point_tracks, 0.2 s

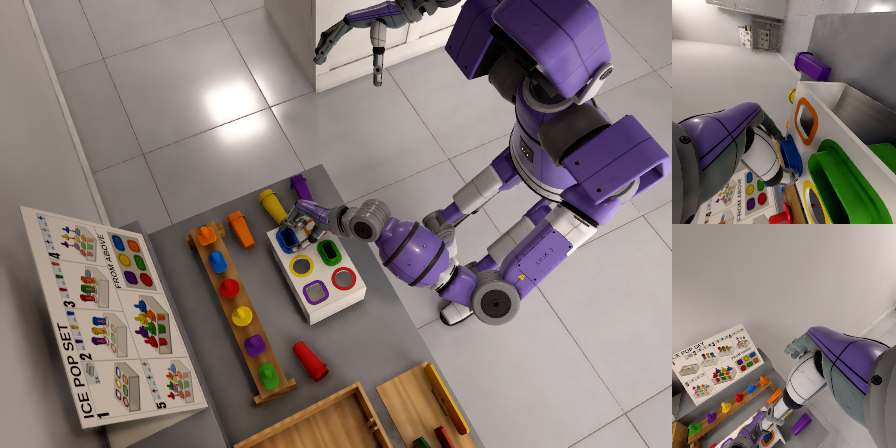R 23 -285 1010, -34 89 31, -91 -39 13, 96, tips 15 -12 123, 21 106 124, 4 106 125, -13 107 122. L -105 29 1246, -68 61 41, 48 79 -38, 27, tips 14 -17 124, 14 -74 125, 6 -44 63, -11 -42 56. Base. Camera 1234, 3 -44 -90
0: (370.9, 1.3, 0.974)
1: (376.6, 78.9, 1.002)
2: (318.9, 56.5, 1.018)
3: (0.015, -0.012, 0.123)
4: (0.021, 0.106, 0.124)
5: (0.004, 0.106, 0.125)
6: (-0.013, 0.107, 0.122)
10: (324.4, 202.9, 1.197)
11: (293.2, 244.3, 1.237)
12: (283.9, 227.5, 1.255)
13: (0.014, -0.017, 0.124)
14: (0.014, -0.074, 0.125)
15: (0.006, -0.044, 0.063)
16: (-0.011, -0.042, 0.056)
base: (0.000, 0.000, 0.000)

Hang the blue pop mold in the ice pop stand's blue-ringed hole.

0: (370.8, 1.5, 0.974)
1: (376.5, 79.0, 1.003)
2: (318.8, 56.7, 1.018)
10: (324.3, 203.1, 1.197)
11: (293.5, 244.9, 1.237)
12: (283.7, 227.3, 1.256)
13: (0.014, -0.016, 0.124)
14: (0.014, -0.075, 0.125)
15: (0.006, -0.045, 0.063)
16: (-0.011, -0.043, 0.056)
